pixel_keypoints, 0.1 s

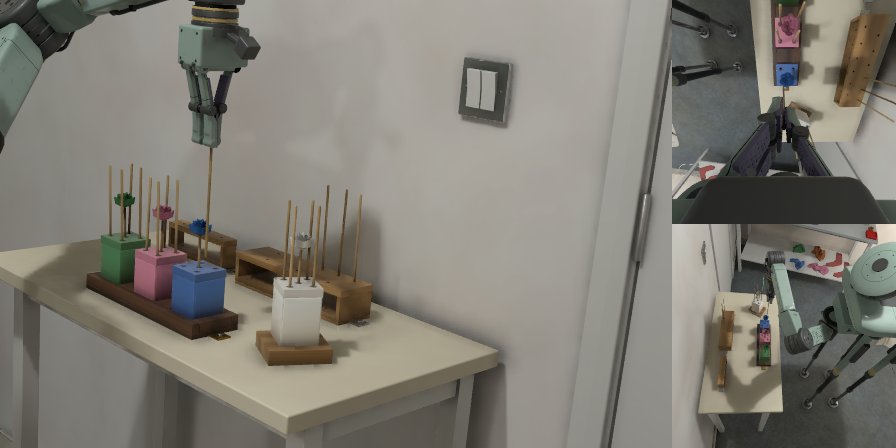R -175 -126 1451, -8 97 25, 72 -12 69, 2. Base. Camera 520, 8 -97 -23

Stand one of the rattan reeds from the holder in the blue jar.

R367248501357378501367377499 B500500500
